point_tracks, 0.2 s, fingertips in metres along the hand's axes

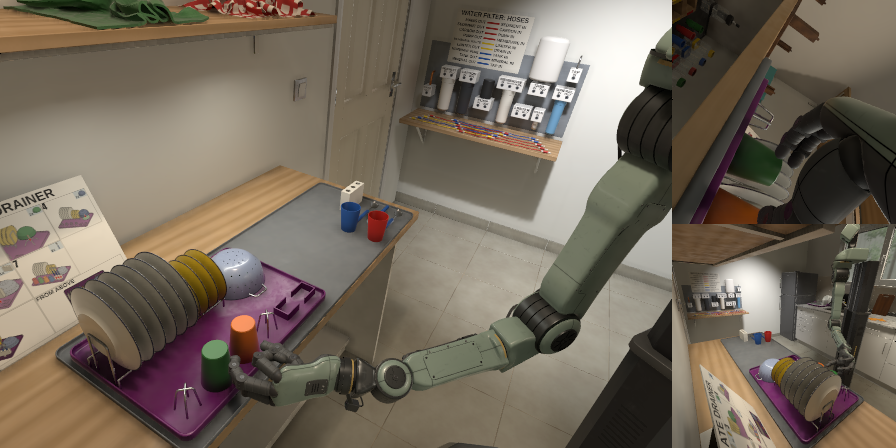R -158 255 790, -80 -36 49, -58 23 -78, 57, tips 20 18 148, 31 94 150, 9 94 150, -14 49 79. Base. Camera 726, 9 -85 -52
0: (299.8, 391.5, 0.731)
1: (266.6, 347.1, 0.820)
2: (236.8, 366.7, 0.760)
3 thumb: (0.020, 0.018, 0.148)
4 index: (0.031, 0.094, 0.150)
5 middle: (0.009, 0.094, 0.150)
6 ring: (-0.014, 0.049, 0.079)
base: (0.000, 0.000, 0.000)

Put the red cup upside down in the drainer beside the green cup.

0: (317.1, 368.1, 0.757)
1: (288.6, 334.4, 0.860)
2: (260.0, 340.6, 0.800)
3 thumb: (0.020, 0.018, 0.149)
